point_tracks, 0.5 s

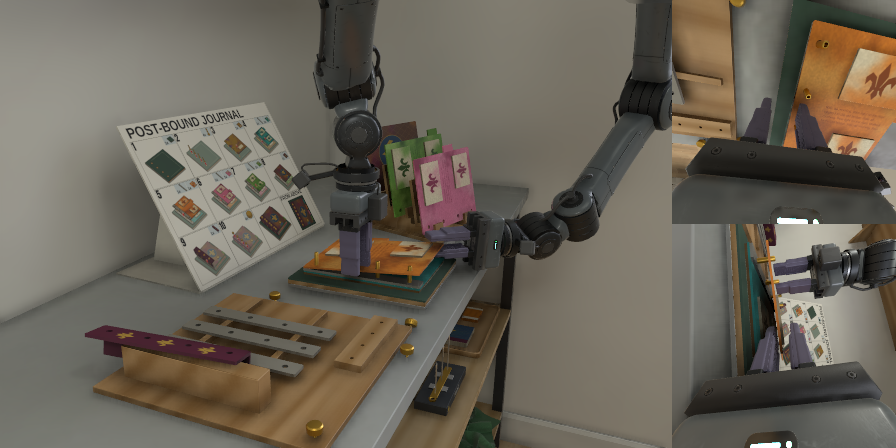R 170 35 1057, -96 6 -27, 3 -94 -34, 19. L 32 61 963, 1 96 29, 41 -27 87, 36. Base. Camera 1220, -1 -96 -29
0: (493.5, 238.2, 1.089)
1: (431.3, 253.3, 1.063)
2: (433.2, 232.6, 1.050)
10: (355.3, 188.1, 0.928)
11: (361.6, 256.1, 0.987)
12: (348.3, 267.5, 0.938)
base: (0.000, 0.000, 0.000)

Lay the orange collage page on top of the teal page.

0: (509.0, 235.6, 1.096)
1: (447.7, 253.5, 1.073)
2: (448.7, 233.1, 1.060)
10: (355.1, 196.4, 0.931)
11: (361.3, 263.6, 0.990)
12: (348.0, 275.4, 0.942)
